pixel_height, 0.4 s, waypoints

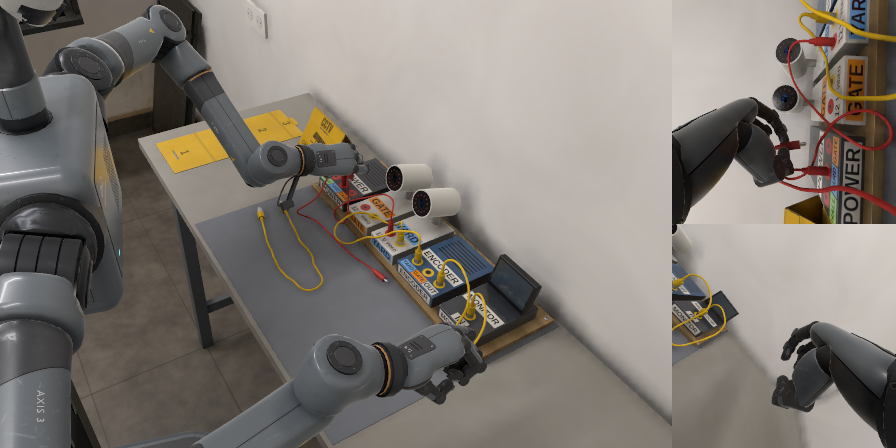R 181 718 515, 59 81 2, 67 -50 55, 13, tips 17 26 108, 26 66 109, 6 44 75, -13 40 67. L 51 821 1143, 38 58 72, -91 35 21, 0, tips 17 -33 107, 25 -53 109, 6 -45 64, -14 -43 56. Base. Camera 927, 1 65 76, 100 -1 0

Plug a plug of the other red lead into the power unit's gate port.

R460376209500500500501t500500500i500501500m500500500r500500501 L354166106500500500501t502493497i500506496m500500500r500500500 B500500500
